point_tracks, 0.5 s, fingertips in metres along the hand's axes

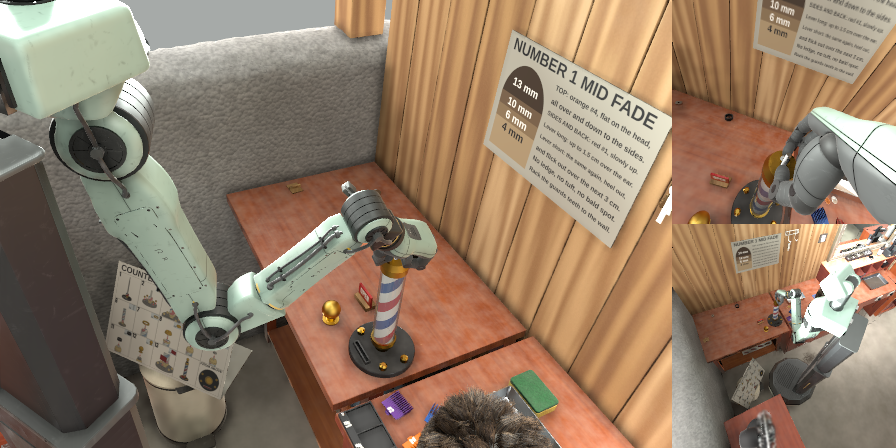R 127 73 1135, -15 54 83, 94 -18 29, 8, tips 23 35 127, 24 73 130, 8 53 81, -13 50 72. Base. Camera 1836, 5 -77 -64
0: (411.5, 227.5, 1.035)
1: (390.0, 259.9, 1.131)
2: (402.4, 257.1, 1.139)
3 thumb: (0.023, 0.035, 0.127)
4 index: (0.024, 0.073, 0.130)
5 middle: (0.008, 0.053, 0.081)
6 ring: (-0.013, 0.050, 0.072)
base: (0.000, 0.000, 0.000)

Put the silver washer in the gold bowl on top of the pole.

0: (410.5, 214.6, 1.033)
1: (387.6, 248.4, 1.127)
2: (402.3, 245.2, 1.137)
3 thumb: (0.022, 0.033, 0.129)
4 index: (0.023, 0.079, 0.131)
5 middle: (0.008, 0.052, 0.089)
6 ring: (-0.013, 0.049, 0.080)
base: (0.000, 0.000, 0.001)
